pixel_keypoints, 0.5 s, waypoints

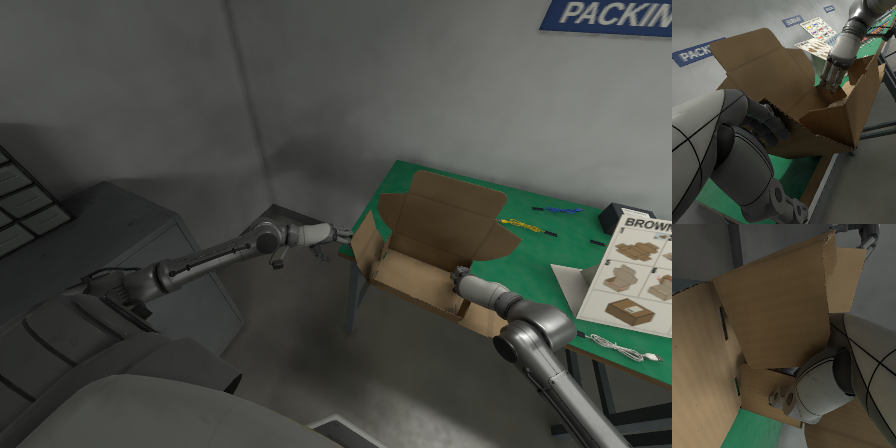R 374 160 709, 30 -16 94, -93 -29 25, 0, tips 17 41 134, 25 55 136, 7 54 134, -11 53 131. L 12 89 738, 53 53 66, -83 49 27, 74, tips 11 -5 134, 25 -95 136, 6 -97 136, -11 -97 132. Base. Head 27 45. Camera 1471, 0 -71 -71

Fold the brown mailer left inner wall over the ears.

R635608504629583504621579504t501534484i494478489m499493497r500497498 L509525400513570413541535442t500499500i500498500m500500500r500500500 B500500500
